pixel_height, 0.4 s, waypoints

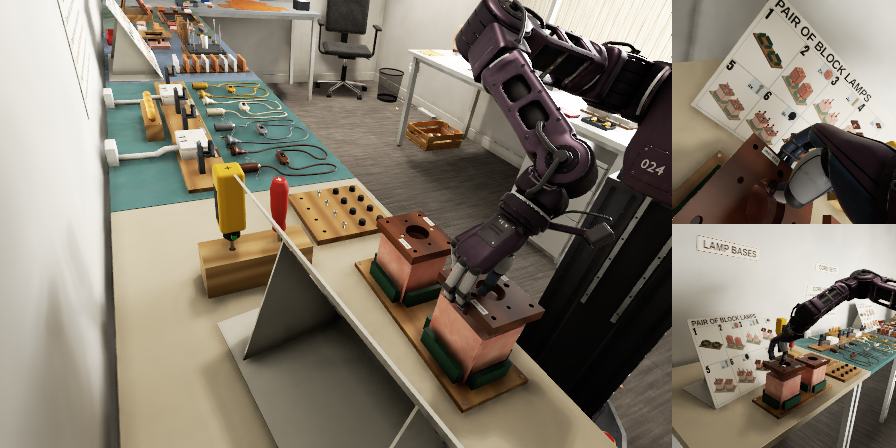R 225 375 390, 2 100 2, -90 3 -43, 23, tips 13 22 104, 19 58 105, 5 58 105, -9 35 47, -18 35 43. Base. Camera 519, 6 57 82, 99 -10 0

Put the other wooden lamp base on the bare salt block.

R467301134503500498485t501508498i500496499m500497499r500500500l500500500 B500500500
